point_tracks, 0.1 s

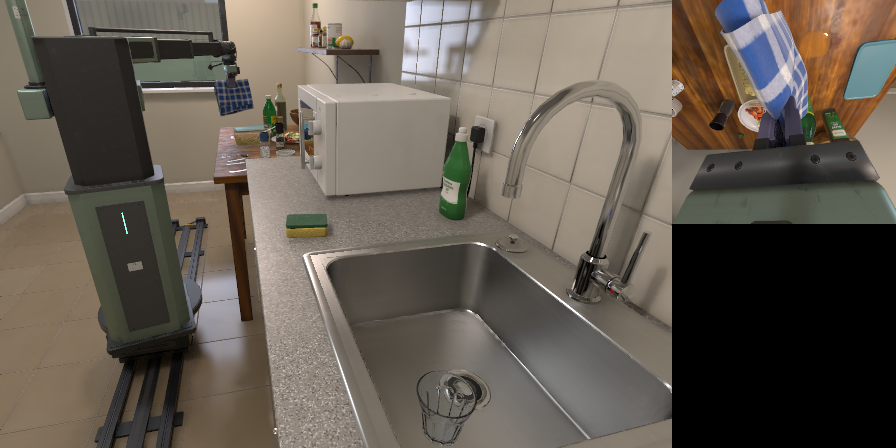R -568 -758 2132, 0 91 42, -41 -39 83, 7. Base. Camera 1314, 0 -91 -42
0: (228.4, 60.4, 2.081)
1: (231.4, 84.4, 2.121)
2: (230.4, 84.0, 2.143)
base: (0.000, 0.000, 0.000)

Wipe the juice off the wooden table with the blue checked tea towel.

0: (228.4, 60.4, 2.081)
1: (231.4, 84.4, 2.122)
2: (230.5, 84.0, 2.142)
base: (0.033, -0.006, 0.007)
